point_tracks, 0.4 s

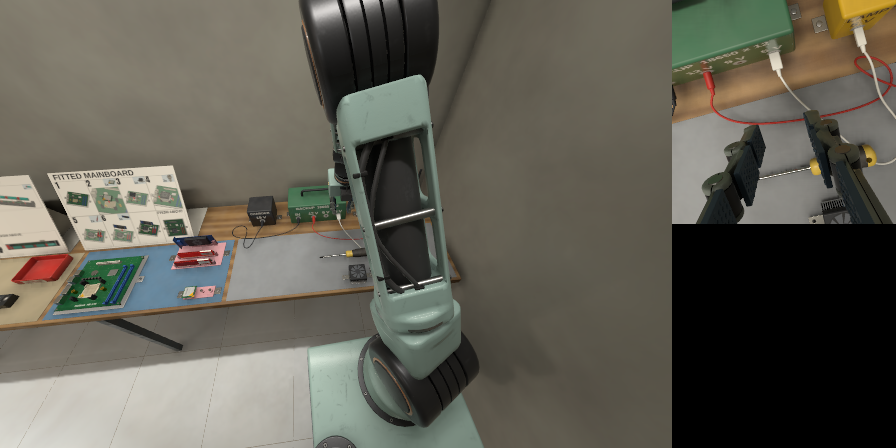R 20 -56 786, -3 43 90, 99 -7 7, 40. Camera 751, 0 -64 -77
0: (343.1, 187.5, 0.678)
1: (332.3, 207.7, 0.784)
2: (349.2, 206.6, 0.788)

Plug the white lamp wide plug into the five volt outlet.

0: (343.8, 186.0, 0.654)
1: (332.7, 207.3, 0.759)
2: (350.2, 206.2, 0.763)
